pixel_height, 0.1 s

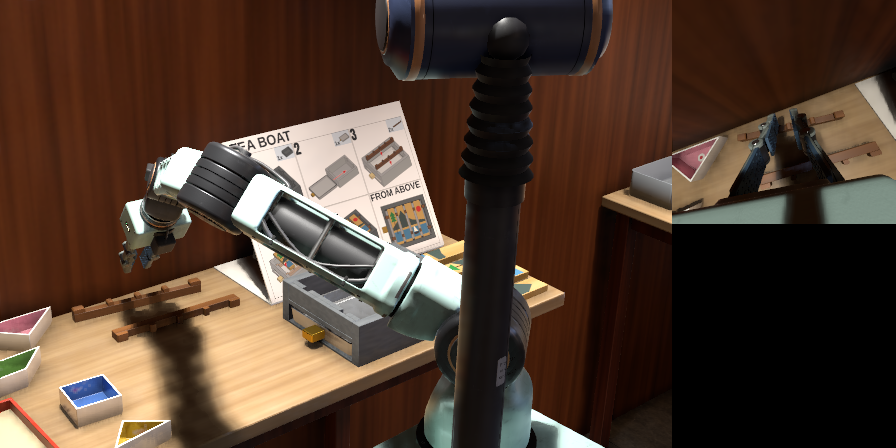R -334 846 1751, -33 75 58, 86 -2 52, 23. Base. Camera 943, 0 40 91, 100 -1 0

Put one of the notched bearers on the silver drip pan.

R134266081501500501500
